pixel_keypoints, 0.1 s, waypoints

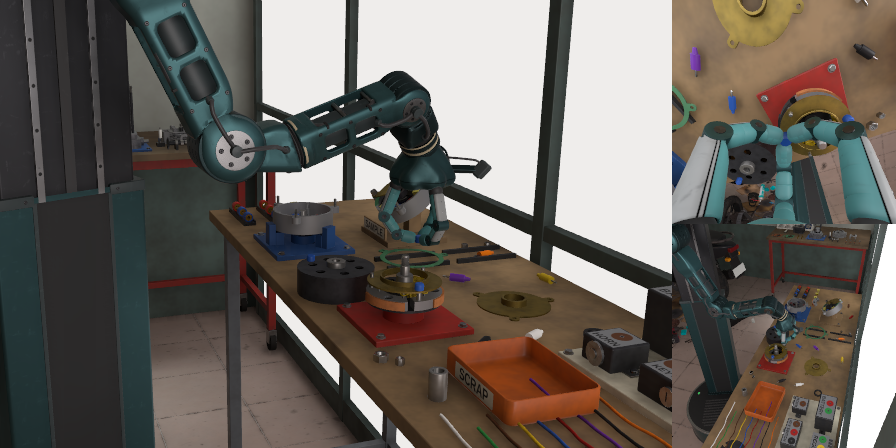R 131 30 1315, -1 97 26, -55 21 -81, 8, tips 0 -10 136, 12 7 137, -12 7 136. Base. Camera 480, 2 -97 -26

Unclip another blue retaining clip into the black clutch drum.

R567398525564504528563512522t500519481i471485468m529484468 B500500500
